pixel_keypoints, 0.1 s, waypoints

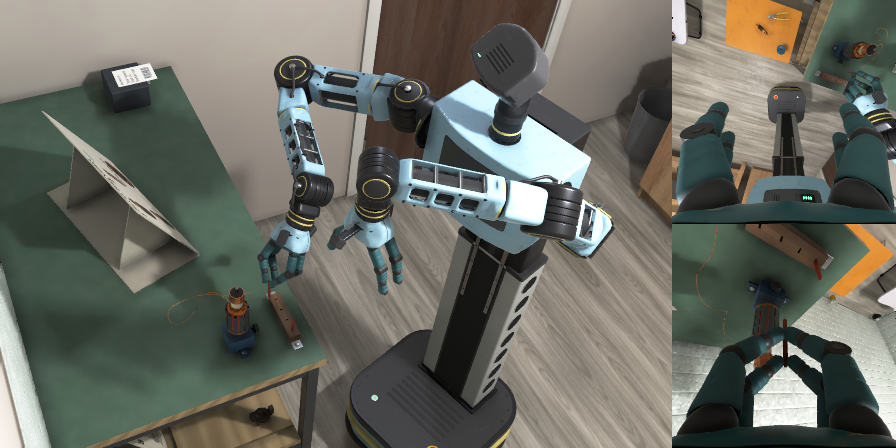R -137 119 1819, -40 87 28, 80 48 -35, 0, tips 19 -6 130, 19 7 130, -19 11 131, -19 -8 131. L 51 66 1492, -7 66 75, -68 -58 45, 112, tips 19 66 131, 19 -66 131, -19 -66 131, -19 66 131. Base. Camera 1631, 7 -66 -75

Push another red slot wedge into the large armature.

R461522488431579494436589492t500502499i500497499m500494497r500506497 L534487500502521500553586500 B500500500
